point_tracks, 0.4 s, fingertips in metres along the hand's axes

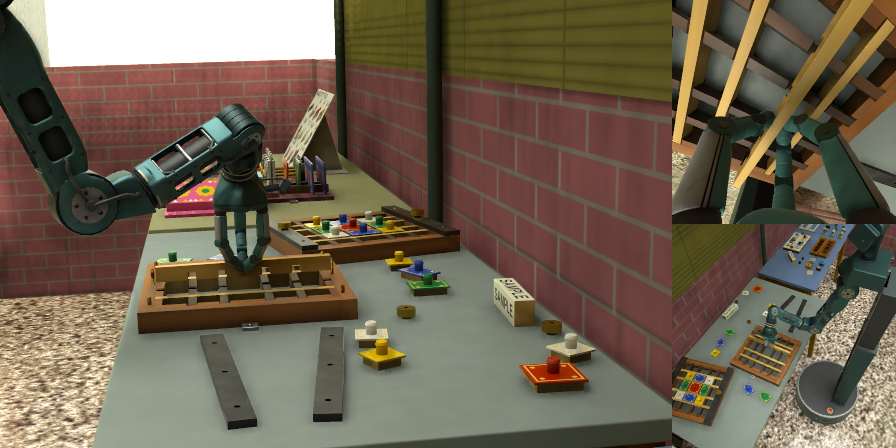R -156 65 1622, 3 98 19, 14 19 -97, 5, tips 0 -21 151, 5 3 151, -5 3 152. Base. Camera 438, -3 -98 -19
0: (238.9, 191.6, 1.599)
1: (241.9, 260.1, 1.634)
2: (242.7, 263.5, 1.610)
3 thumb: (0.000, -0.021, 0.151)
4 index: (0.005, 0.003, 0.151)
5 middle: (-0.005, 0.003, 0.152)
base: (0.000, 0.000, 0.000)

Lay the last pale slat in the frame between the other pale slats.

0: (236.6, 195.1, 1.599)
1: (242.6, 262.5, 1.641)
2: (243.8, 267.5, 1.604)
3 thumb: (0.000, 0.001, 0.141)
4 index: (-0.021, -0.012, 0.129)
5 middle: (0.022, -0.013, 0.128)
